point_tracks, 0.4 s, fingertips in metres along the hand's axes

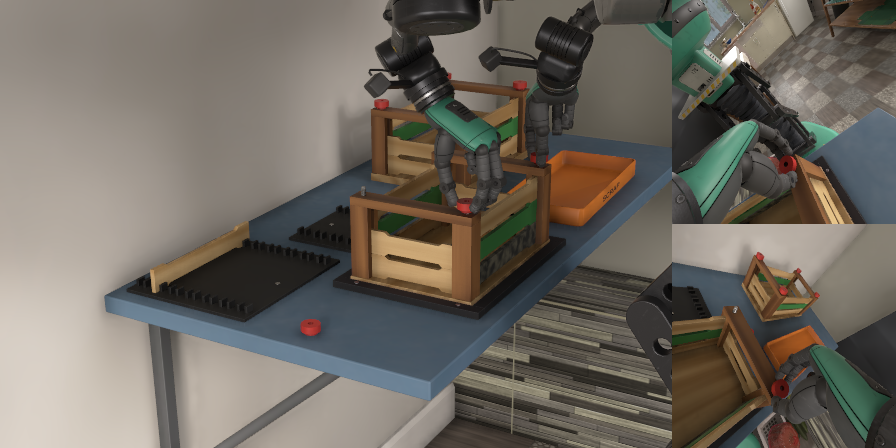R 314 -109 1731, 3 94 35, 3 -35 94, 22, tips 15 27 125, 24 64 126, 6 65 126, -10 41 66, -22 39 59. L 178 -34 1533, 3 94 35, -83 -17 54, 22, tips 15 -28 125, 24 -65 125, 6 -66 126, -10 -40 66, -22 -39 60. Base. Camera 667, -3 -94 -35
0: (540.4, 76.4, 1.689)
1: (540.1, 156.7, 1.711)
2: (536.4, 148.8, 1.751)
3 thumb: (0.015, 0.027, 0.125)
4 index: (0.024, 0.064, 0.126)
5 middle: (0.006, 0.065, 0.126)
6 ring: (-0.010, 0.041, 0.066)
7 little: (-0.022, 0.039, 0.059)
10: (465.6, 113.0, 1.491)
11: (451.2, 195.7, 1.545)
12: (478.7, 200.6, 1.522)
13 thumb: (0.015, -0.028, 0.125)
14 index: (0.024, -0.065, 0.125)
15 middle: (0.006, -0.066, 0.126)
16 ring: (-0.010, -0.040, 0.066)
17 little: (-0.022, -0.039, 0.060)
base: (0.000, 0.000, 0.000)

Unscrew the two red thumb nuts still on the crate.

0: (540.5, 76.6, 1.688)
1: (542.4, 154.9, 1.719)
2: (534.3, 150.9, 1.741)
3 thumb: (0.017, 0.051, 0.116)
4 index: (0.022, 0.055, 0.121)
5 middle: (0.005, 0.057, 0.121)
6 ring: (-0.010, 0.041, 0.062)
7 little: (-0.021, 0.039, 0.056)
10: (465.7, 113.7, 1.491)
11: (456.1, 198.5, 1.536)
12: (473.5, 199.2, 1.531)
13 thumb: (0.017, -0.049, 0.117)
14 index: (0.023, -0.057, 0.122)
15 middle: (0.005, -0.056, 0.120)
16 ring: (-0.010, -0.040, 0.062)
17 little: (-0.020, -0.039, 0.056)
